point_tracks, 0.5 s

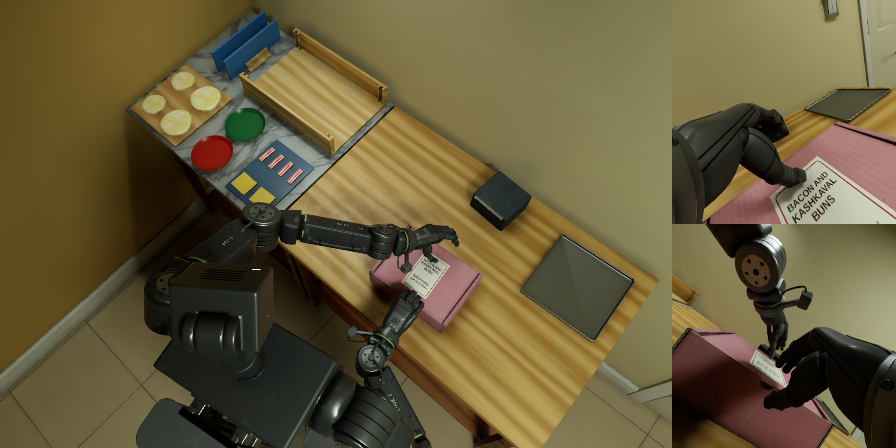R 179 189 1323, 41 -27 87, 39 -81 -44, 35, tips 9 5 105, 17 52 105, 4 53 105, -10 53 102, -24 55 92. L 285 71 1362, 57 48 67, -74 66 15, 56, tips 13 -5 104, 18 -74 105, 3 -73 105, -10 -74 103, -22 -72 92. Base. Camera 1382, -7 -44 -90
0: (390.5, 317.4, 1.218)
1: (400.7, 305.2, 1.335)
2: (410.5, 289.1, 1.311)
3: (0.009, 0.005, 0.105)
4: (0.017, 0.052, 0.105)
5: (0.004, 0.053, 0.105)
6: (-0.010, 0.053, 0.102)
7: (-0.024, 0.055, 0.092)
10: (422.9, 228.6, 1.282)
11: (432.8, 259.6, 1.368)
12: (455.0, 240.8, 1.356)
13: (0.013, -0.005, 0.104)
14: (0.018, -0.074, 0.105)
15: (0.003, -0.073, 0.105)
16: (-0.010, -0.074, 0.103)
17: (-0.022, -0.072, 0.092)
base: (0.000, 0.000, 0.000)

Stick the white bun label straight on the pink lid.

0: (381.1, 330.3, 1.270)
1: (398.1, 312.8, 1.375)
2: (402.9, 303.2, 1.358)
3: (0.012, 0.025, 0.104)
5: (0.004, 0.052, 0.106)
6: (-0.010, 0.054, 0.102)
7: (-0.023, 0.055, 0.092)
10: (422.2, 229.8, 1.290)
11: (432.2, 260.5, 1.376)
12: (454.2, 241.8, 1.364)
17: (-0.023, -0.075, 0.092)
